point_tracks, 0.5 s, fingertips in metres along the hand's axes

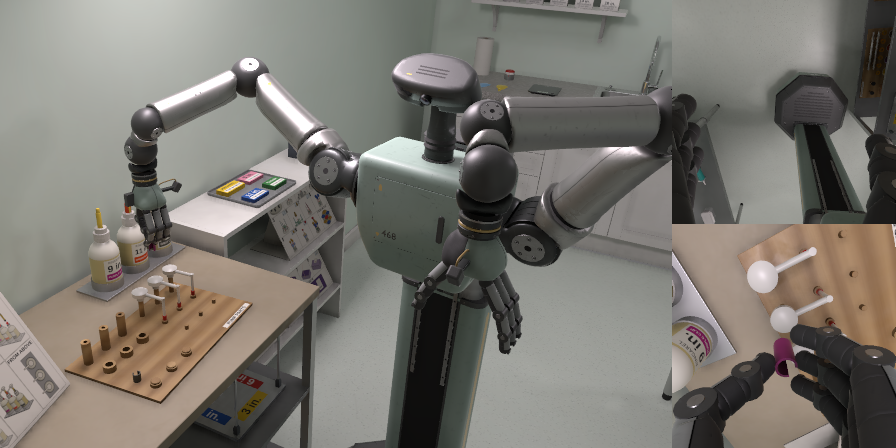R -473 32 1551, -2 91 41, 75 29 -60, 13, tips 0 -15 145, 23 14 146, 0 16 147, -23 12 146. L 193 142 914, -5 90 44, -83 -28 49, 126, tips 0 76 145, 23 -74 147, 0 -74 147, -23 -74 147. Base. Camera 940, 5 -90 -44
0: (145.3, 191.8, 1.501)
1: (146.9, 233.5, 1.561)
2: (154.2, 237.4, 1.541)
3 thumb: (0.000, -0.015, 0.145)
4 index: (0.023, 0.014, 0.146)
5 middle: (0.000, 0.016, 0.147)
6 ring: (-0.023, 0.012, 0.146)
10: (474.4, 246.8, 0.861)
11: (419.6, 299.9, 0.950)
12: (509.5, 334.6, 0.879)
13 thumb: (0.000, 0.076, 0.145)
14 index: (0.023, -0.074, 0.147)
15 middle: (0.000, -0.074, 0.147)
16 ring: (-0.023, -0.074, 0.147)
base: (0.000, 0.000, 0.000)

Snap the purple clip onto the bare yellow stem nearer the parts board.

0: (112.1, 160.8, 1.511)
1: (115.1, 204.5, 1.564)
2: (122.9, 204.5, 1.564)
3 thumb: (0.000, -0.012, 0.144)
5 middle: (0.000, 0.011, 0.146)
10: (474.5, 247.1, 0.861)
11: (419.6, 300.1, 0.950)
12: (509.4, 334.9, 0.878)
